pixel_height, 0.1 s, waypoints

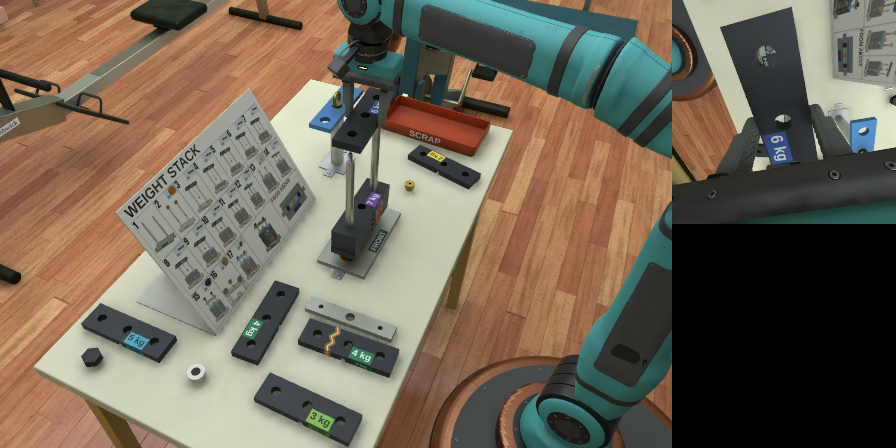R 51 591 875, 0 100 1, -92 -1 40, 54. Base. Camera 914, 0 71 71, 100 0 0

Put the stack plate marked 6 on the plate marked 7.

R365120311500502500494 B501500500
